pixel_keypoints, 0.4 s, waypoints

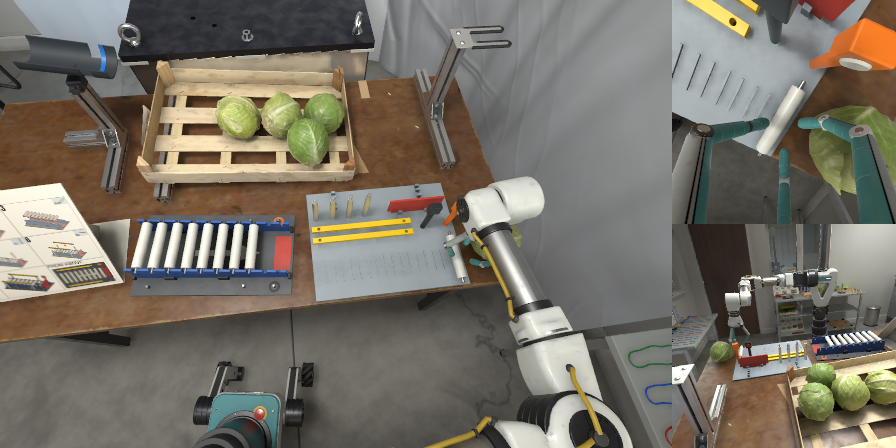R 344 76 864, 4 41 91, 99 -13 2, 47, tips 0 -30 199, 25 15 199, -26 15 199. Base. Camera 868, 3 -41 -91

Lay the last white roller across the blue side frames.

R635523543607548539633543539t500500500i500500500m500500500
